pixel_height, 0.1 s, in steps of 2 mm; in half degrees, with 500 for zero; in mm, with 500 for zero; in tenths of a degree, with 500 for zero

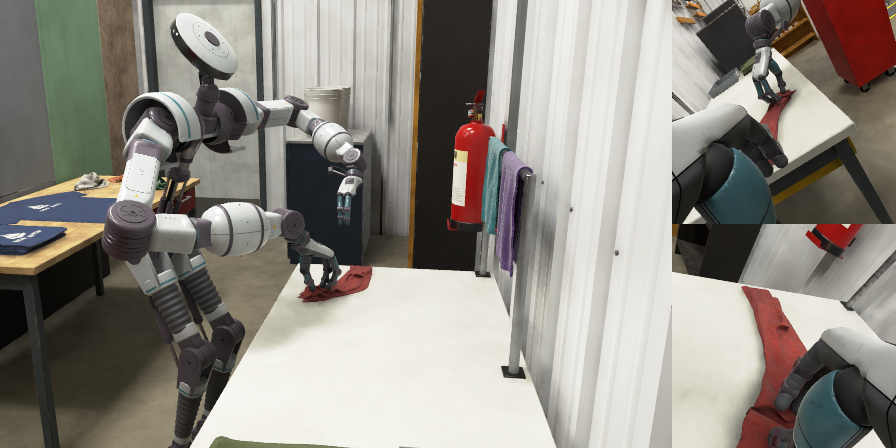R -52 665 1747, 2 100 1, 83 -2 55, 23, tips 22 39 151, 29 78 153, 6 86 153. L 36 578 2219, -3 98 -17, 13 17 98, 76, tips 21 -10 153, 30 -106 155, 6 -106 154. Base. Camera 1502, 0 26 97, 100 0 0

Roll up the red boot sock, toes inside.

R317284418500500500503t500497502i500500500m500499500 L344218462500500500501t500500500i500500500m500501500 B500500500
